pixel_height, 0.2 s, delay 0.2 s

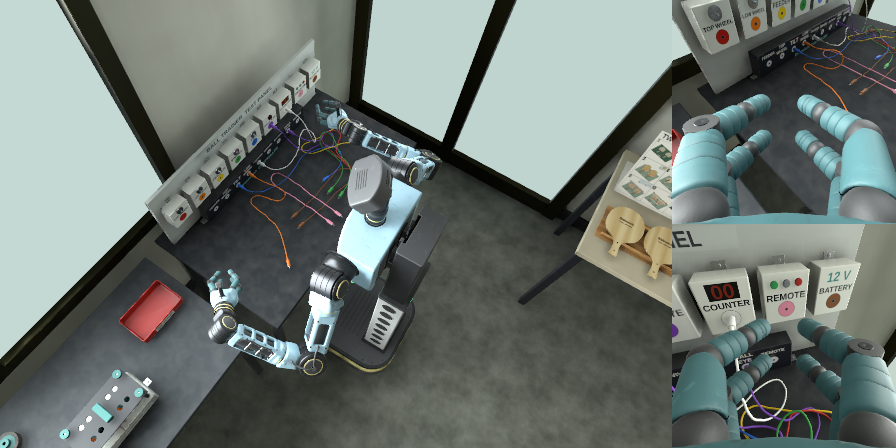R -17 1488 1287, -61 22 76, 78 1 62, 22, tips 19 -19 131, 19 19 131, -19 20 131, -19 -19 131. L -331 1476 545, -14 43 89, 99 0 16, 22, tips 19 19 131, 19 -19 131, -19 -19 131, -19 19 131. Base. Camera 1731, 2 89 45, 100 -3 0

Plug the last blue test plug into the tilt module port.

R321108245500500500499t500500500i500499500m500500500r500500500 L224277255500500500501t500500500i500500500r500500500 B504473465
